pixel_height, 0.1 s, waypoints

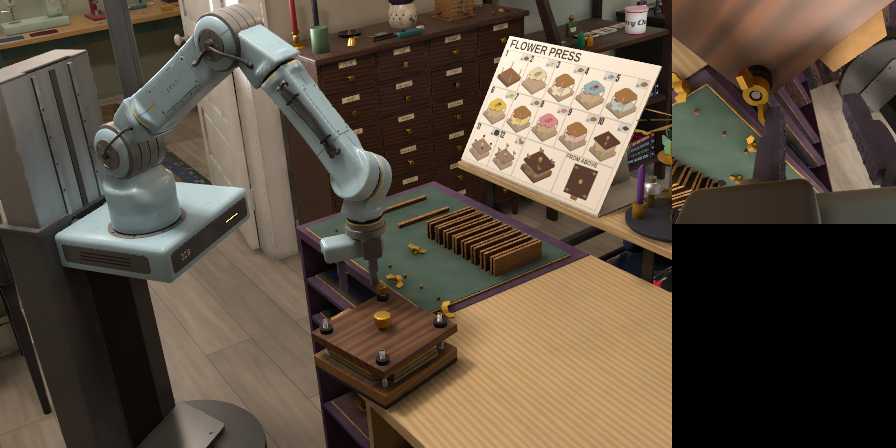R -8 682 1219, 0 100 -1, -98 0 -22, 42. Base. Camera 788, -4 42 90, 100 10 0

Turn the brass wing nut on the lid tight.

R384277105500500500500 B500500500
